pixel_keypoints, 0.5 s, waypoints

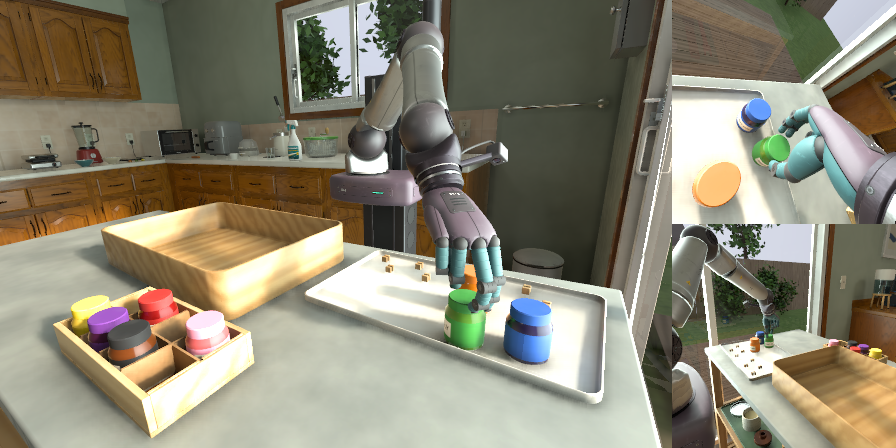R 175 88 453, 4 96 27, 16 26 -95, 48, tips 16 15 124, 23 78 126, 7 78 125, -10 40 66, -22 39 60. Base. Camera 298, -5 -96 -27

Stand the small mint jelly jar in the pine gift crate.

R634480508621598483637620533t501524496i499489498m500490498r501500498l501500498
